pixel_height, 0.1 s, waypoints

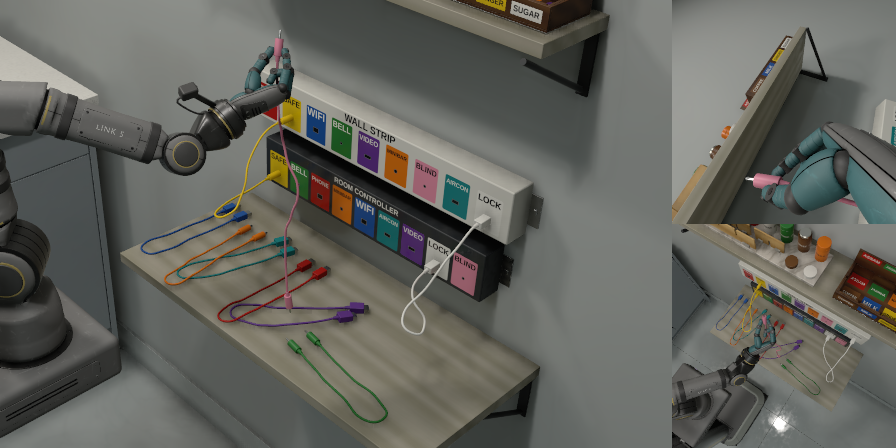R -69 612 1395, 20 -53 82, 97 0 -24, 3, tips 13 27 105, 13 49 106, 5 37 56. Base. Camera 1139, 2 55 83, 100 -3 0

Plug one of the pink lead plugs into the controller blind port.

R276029567501523501497t501509497i501491497m500500499 B500500500
